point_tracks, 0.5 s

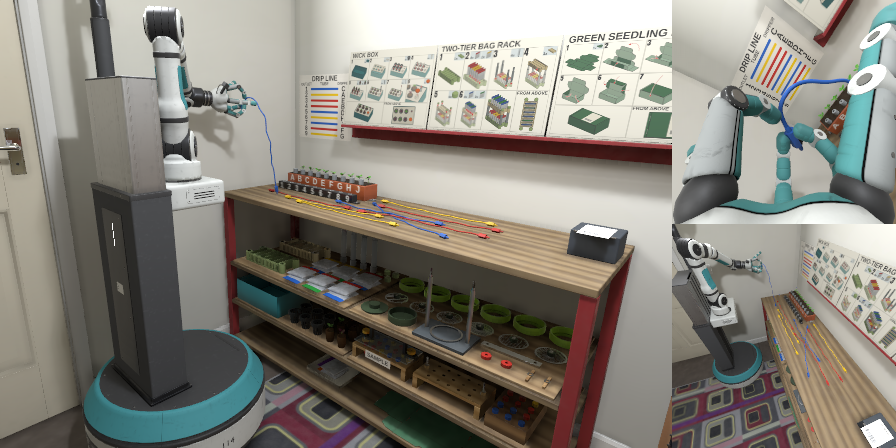R -377 -510 1783, 82 -9 57, -27 82 51, 22, tips 0 -19 132, 111 -36 131, 11 15 132, -12 15 132, -113 -37 129. Base. Camera 1173, 2 -96 -27
0: (216.4, 98.3, 1.714)
1: (245.3, 95.7, 1.772)
2: (243.7, 105.5, 1.793)
3: (0.000, -0.019, 0.132)
4: (0.111, -0.036, 0.131)
5: (0.011, 0.015, 0.132)
6: (-0.012, 0.015, 0.132)
7: (-0.113, -0.037, 0.129)
base: (0.000, 0.000, 0.000)

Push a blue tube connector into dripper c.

0: (216.4, 97.6, 1.714)
1: (245.3, 95.5, 1.772)
2: (243.8, 104.3, 1.792)
3: (0.000, -0.019, 0.133)
4: (0.114, -0.037, 0.128)
5: (-0.015, 0.007, 0.110)
6: (0.015, 0.016, 0.120)
7: (-0.113, -0.036, 0.129)
